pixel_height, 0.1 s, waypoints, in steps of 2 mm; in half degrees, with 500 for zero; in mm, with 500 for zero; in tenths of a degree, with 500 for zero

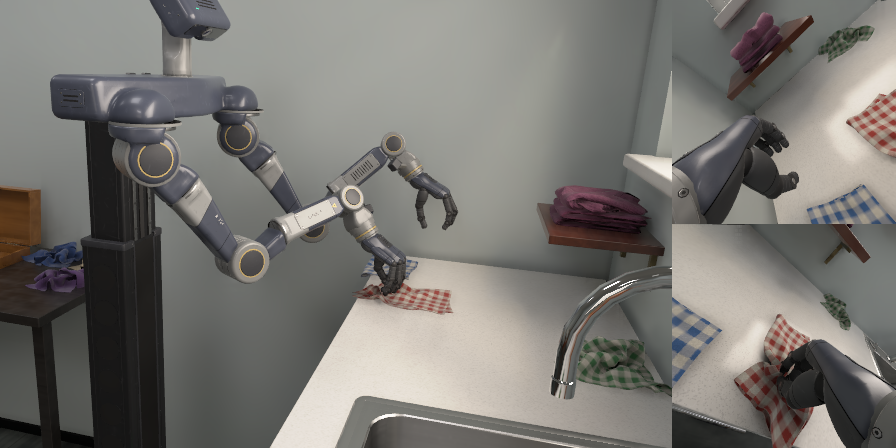R 152 515 1362, 0 100 -2, 95 -1 -32, 0, tips 18 50 119, 23 60 125, 5 38 121, -12 47 122, -28 49 110. L 280 389 1522, 9 100 -3, -94 9 33, 39, tips 15 -20 124, 21 -74 125, 4 -74 125, -13 -75 122, -28 -77 109. Base. Camera 1442, 1 25 97, 100 -5 0

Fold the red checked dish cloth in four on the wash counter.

R386288463500500500500t502521487i497479491m501498498r500501500l500500500 L434223526500501500501t500500500i500500500m500500500r500500500l500500500 B500500500
